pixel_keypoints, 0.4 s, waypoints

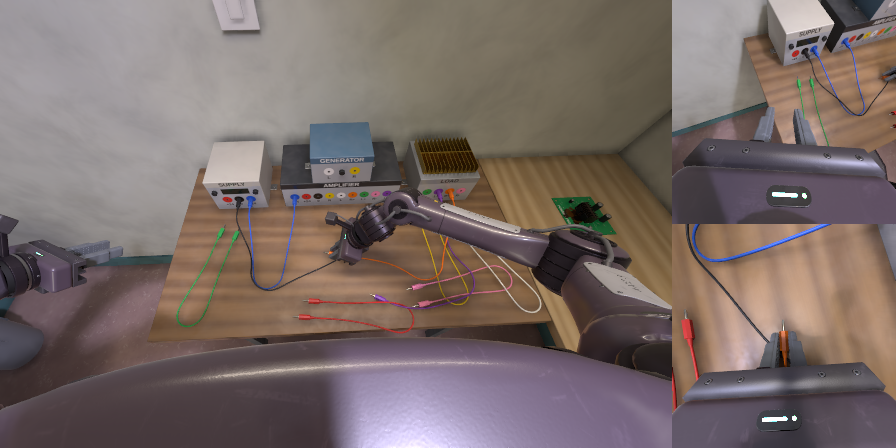R -5 82 749, -47 40 79, 16 -84 52, 12. L -472 52 543, 28 -20 94, 93 32 -20, 27. Base. Camera 1476, 0 -53 -85

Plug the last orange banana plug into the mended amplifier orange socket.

R519518494497545499498536490 L194567500 B500500500
